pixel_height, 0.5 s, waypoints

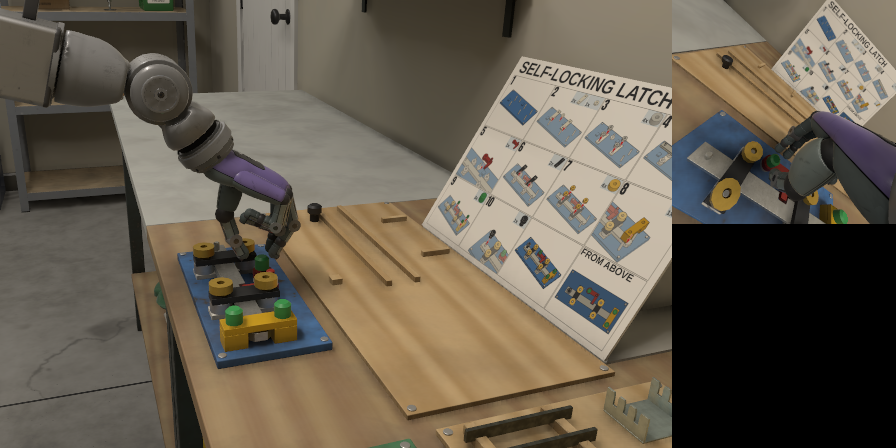R -88 324 775, 0 100 0, 94 0 35, 22, tips 15 29 122, 24 66 123, 7 66 123, -7 28 68, -17 31 60. Base. Camera 376, 1 35 94, 100 -3 0

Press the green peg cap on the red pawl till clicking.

R247246056500500500501t500499500i500501500m500500500r499503508l500501510 B500500500
